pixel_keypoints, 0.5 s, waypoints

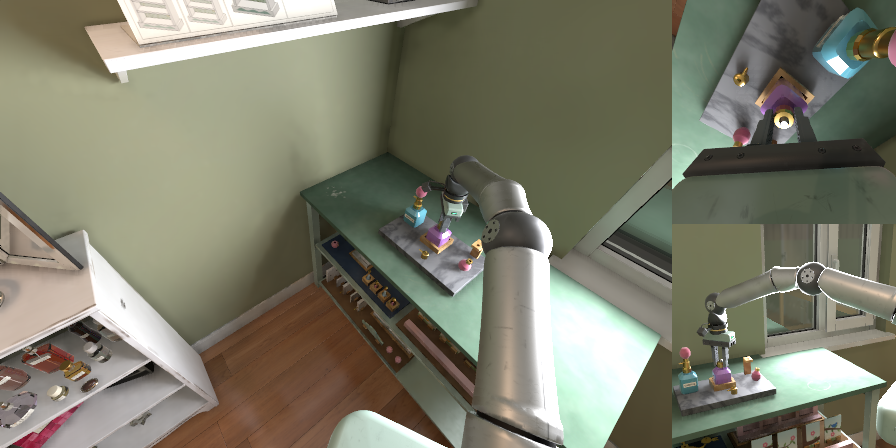R 358 3 940, 0 69 72, 17 -71 68, 29. Base. Camera 794, 0 -69 -72

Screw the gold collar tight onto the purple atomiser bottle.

R616459500599502513609497487 B500500500
